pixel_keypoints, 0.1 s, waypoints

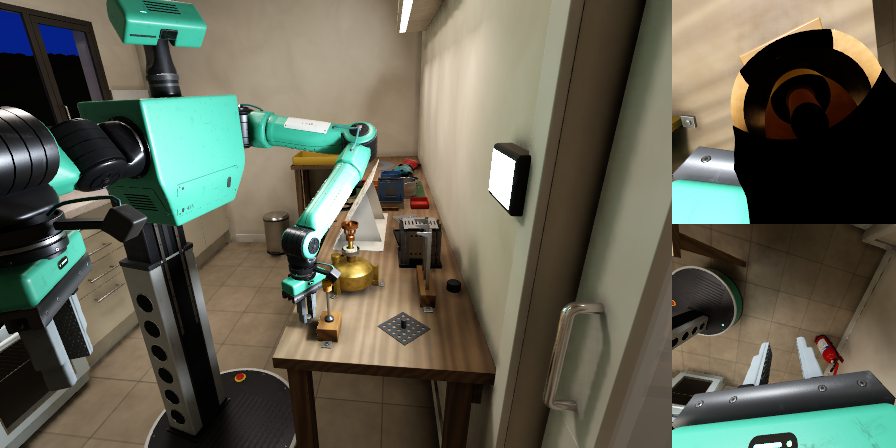R -270 138 350, 5 93 35, 28 33 -90, 34. L -75 238 899, 5 93 36, -67 30 -68, 20. Base. Camera 566, -5 -93 -36

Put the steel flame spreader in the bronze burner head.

R192542502246675501223730501 L470544490470609498476604483 B500500500
